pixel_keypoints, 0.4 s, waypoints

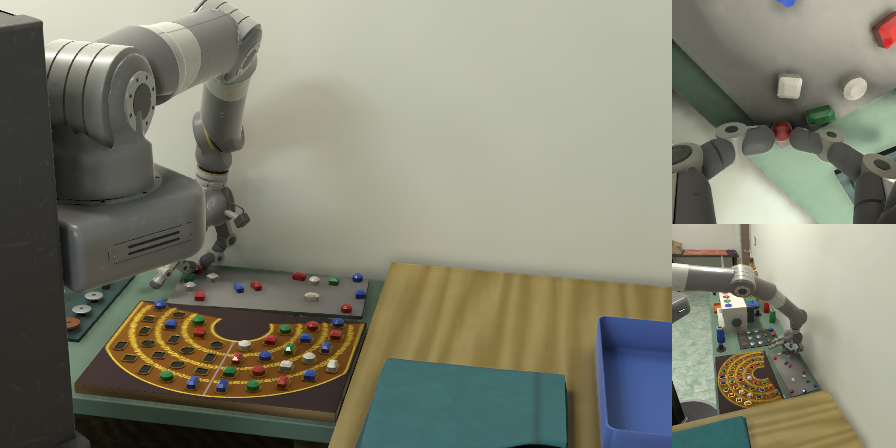R -263 83 2115, -19 90 38, -67 17 -73, 12, tips 0 -21 158, 30 123 158, 0 15 161, -30 124 157. Base. Camera 892, 2 -93 -37

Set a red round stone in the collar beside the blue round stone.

R369468493365553492354557494t500500500i500495504m500498499r500495503 B500500500
